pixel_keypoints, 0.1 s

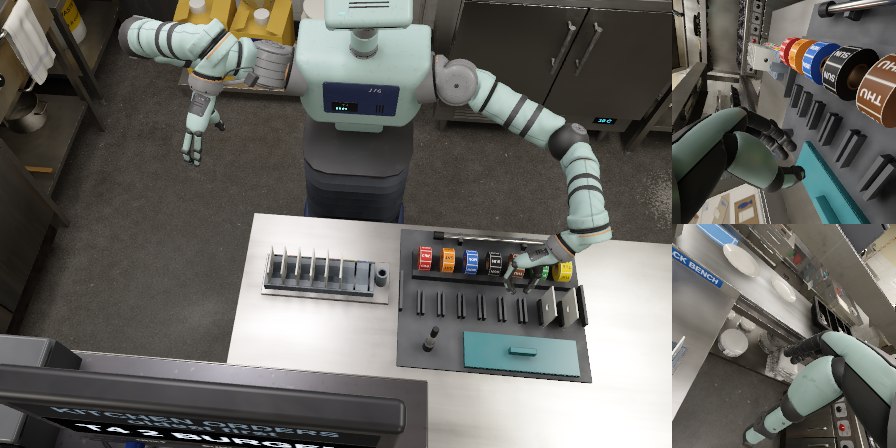R -259 -162 1115, 0 50 87, -45 77 -44, 81, tips 13 -10 103, 18 89 104, 3 90 105. L 408 143 1218, -7 87 48, 99 10 -4, 17, tips 13 -25 104, 20 -54 105, 5 -54 105. Base. Camera 1249, 0 -50 -87

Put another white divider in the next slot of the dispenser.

L718532497714602497694599498t500500500i500500500m500500500 B500500500
